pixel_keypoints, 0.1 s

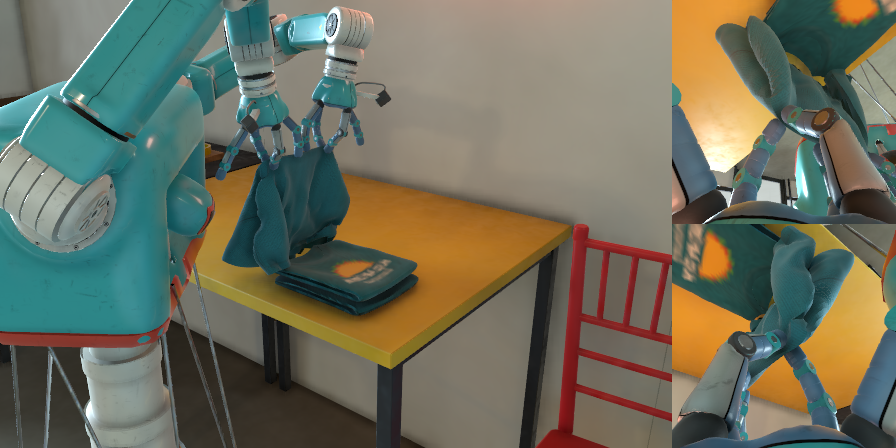R -111 -106 1137, 10 85 51, -63 -34 70, 2, tips 0 -6 123, 97 0 107, 0 9 122, -56 0 124. L -19 -146 1241, -20 95 26, 70 32 -64, 1, tips 0 7 123, 94 0 109, 0 -7 121, -48 0 123. Base. Camera 534, -1 -93 -36

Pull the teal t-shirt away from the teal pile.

R431312492443413496438409493t500503499i500500501m500496498r500500500 L508290493497388496492384493t500497498i502500498m500504498 B500500500
